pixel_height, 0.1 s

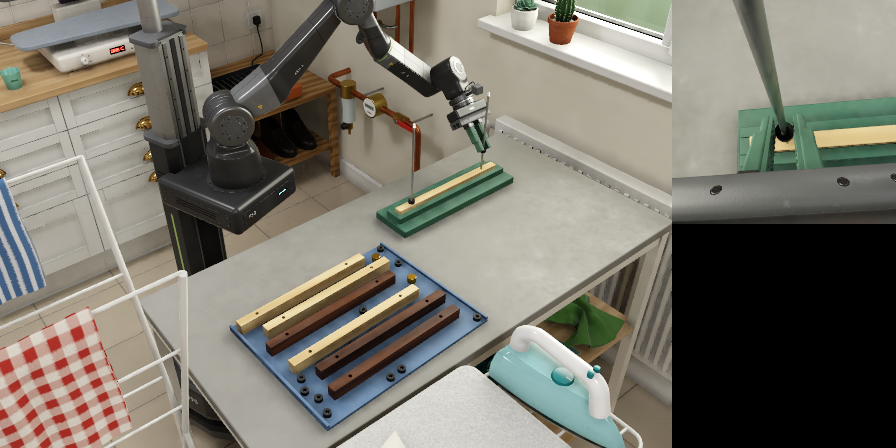R 367 1020 1689, 39 74 -54, -81 0 -59, 16. Base. Camera 1146, -2 60 80, 100 4 0

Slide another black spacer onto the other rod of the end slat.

R481158086500500500484 B500500500
